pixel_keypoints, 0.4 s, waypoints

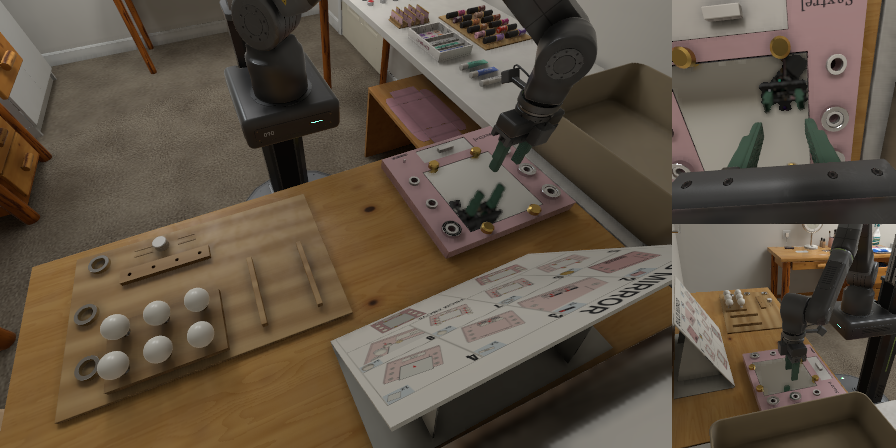R 362 -133 673, 3 59 81, 93 -32 19, 48. Base. Camera 553, -3 -59 -81

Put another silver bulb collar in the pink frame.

R621348460590429466618415467 B500500500
